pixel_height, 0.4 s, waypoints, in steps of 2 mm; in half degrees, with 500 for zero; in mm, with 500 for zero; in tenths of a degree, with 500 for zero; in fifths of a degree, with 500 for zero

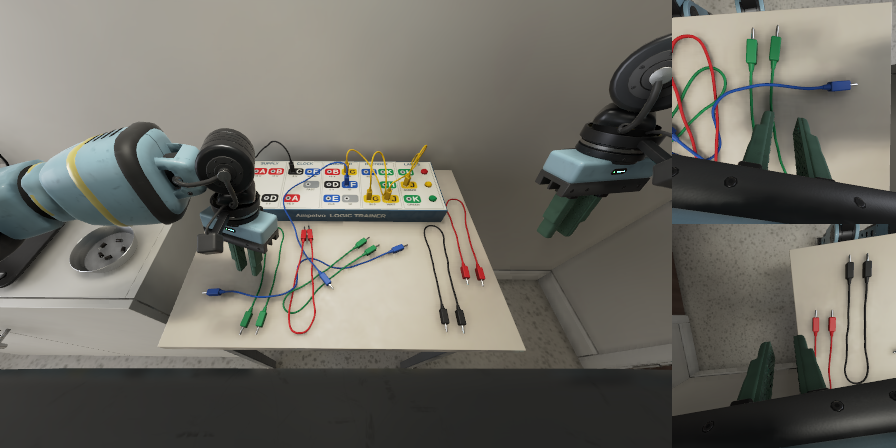R 350 306 215, 3 96 -29, -100 1 -9, 22. L -164 406 198, -9 96 -28, -95 0 32, 22. Base. Head 0 54. Camera 1264, 0 81 59, 100 0 0

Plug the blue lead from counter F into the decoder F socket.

R556227479 L275254435475455502500 B500500500
